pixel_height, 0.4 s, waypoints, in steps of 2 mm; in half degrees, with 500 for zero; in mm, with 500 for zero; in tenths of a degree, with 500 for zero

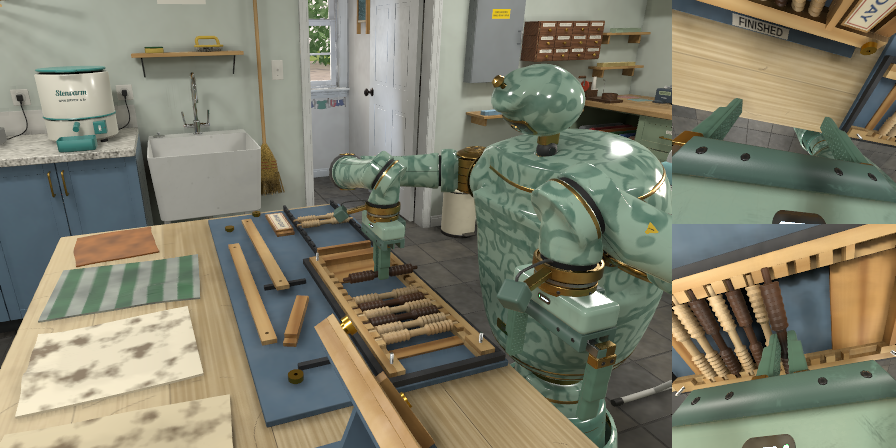R 88 469 921, 0 100 0, -33 0 94, 11. L 245 380 477, 0 100 1, -33 0 95, 110. Base. Camera 1420, 0 37 93, 100 1 0

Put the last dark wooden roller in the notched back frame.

R380279465500500500489 L547372520 B500500500
